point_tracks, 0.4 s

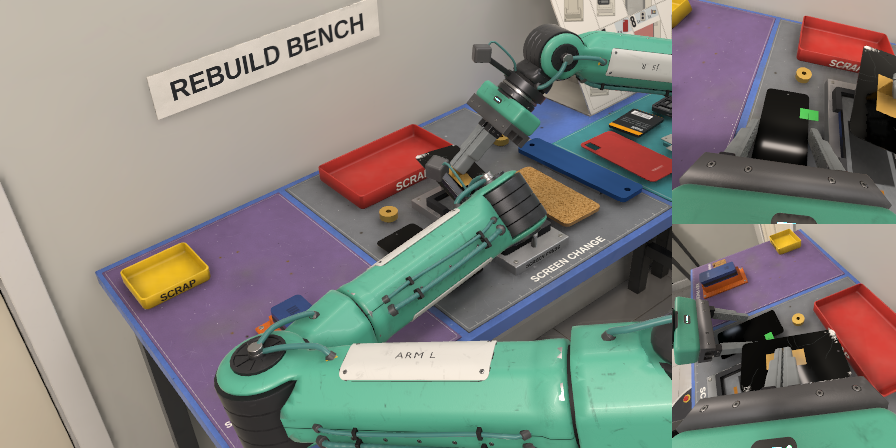R 190 -92 1170, -60 76 25, -34 -52 78, 1. L 135 36 1123, -35 27 90, 80 -41 44, 73. Base. Camera 719, -11 -81 -58
0: (512.6, 99.3, 1.141)
1: (463.5, 165.6, 1.162)
2: (457.1, 159.2, 1.178)
10: (470.1, 226.3, 1.016)
11: (451.4, 234.5, 1.144)
12: (403.5, 261.6, 1.103)
base: (0.000, 0.000, 0.000)

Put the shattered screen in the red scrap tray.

0: (487.8, 96.0, 1.157)
1: (432.7, 153.1, 1.200)
2: (431.0, 146.5, 1.217)
10: (469.3, 219.3, 1.010)
11: (448.2, 229.7, 1.136)
12: (405.1, 253.9, 1.099)
